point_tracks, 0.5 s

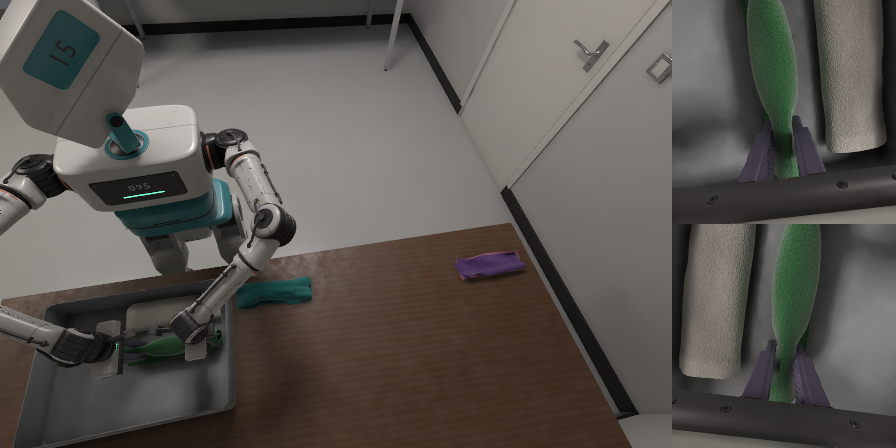R -561 369 959, 5 40 92, 19 90 -40, 22. L -396 346 986, -22 44 87, -19 -90 40, 22. Base. Camera 1888, 6 -51 -86
0: (114.2, 348.1, 0.849)
1: (141.9, 342.8, 0.967)
2: (141.3, 358.0, 0.951)
10: (196.2, 333.3, 0.881)
11: (201.9, 331.9, 0.994)
12: (202.3, 346.6, 0.978)
base: (0.000, 0.000, 0.000)

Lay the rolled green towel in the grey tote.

0: (117.1, 342.4, 0.869)
1: (144.0, 336.5, 0.988)
2: (143.8, 350.7, 0.973)
10: (197.6, 328.0, 0.901)
11: (202.8, 325.8, 1.015)
12: (203.3, 339.9, 1.000)
